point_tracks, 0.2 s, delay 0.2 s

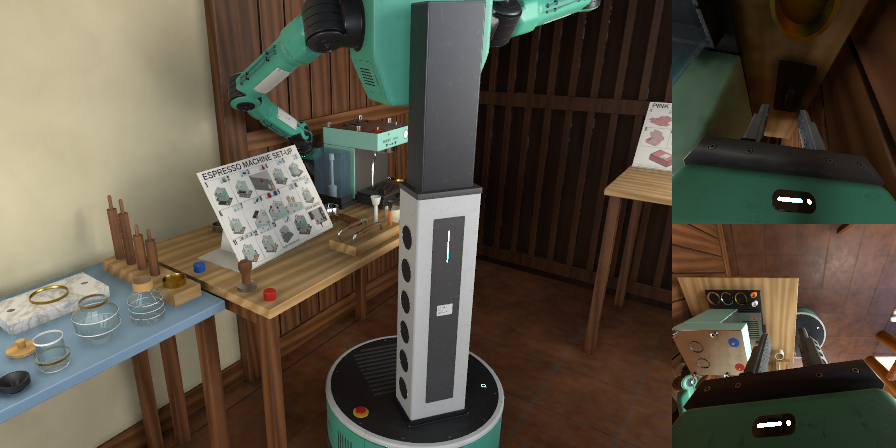R 453 -587 1872, 2 94 35, 87 15 -46, 40. L -74 -207 2104, 34 67 66, -76 -22 61, 42. Base. Camera 628, -2 -94 -35
0: (463.6, 23.7, 1.830)
1: (453.2, 59.4, 1.886)
2: (469.6, 59.6, 1.858)
10: (305.2, 149.0, 2.024)
11: (310.9, 170.4, 2.123)
12: (322.3, 172.8, 2.084)
base: (0.000, 0.000, 0.000)

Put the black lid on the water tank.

0: (463.4, 23.6, 1.830)
1: (453.1, 59.4, 1.886)
2: (469.5, 59.5, 1.858)
10: (305.9, 150.9, 2.031)
11: (311.4, 172.2, 2.129)
12: (322.8, 174.6, 2.091)
